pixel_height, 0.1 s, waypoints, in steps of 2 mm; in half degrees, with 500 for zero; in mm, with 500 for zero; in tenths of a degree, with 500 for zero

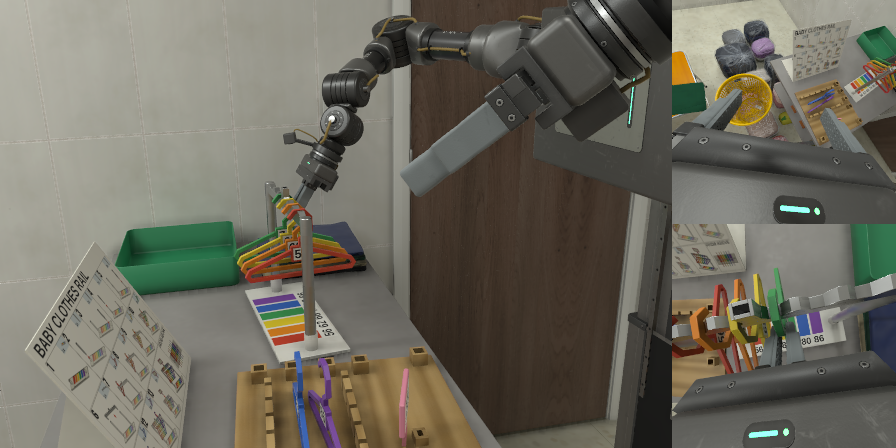R -100 380 1304, -51 84 -17, -31 0 95, 8. L 78 93 451, -69 64 33, 42 0 91, 110. Base. Camera 1472, -1 30 95, 100 3 0

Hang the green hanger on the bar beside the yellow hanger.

R294211546499501500499 L448155690 B500500501
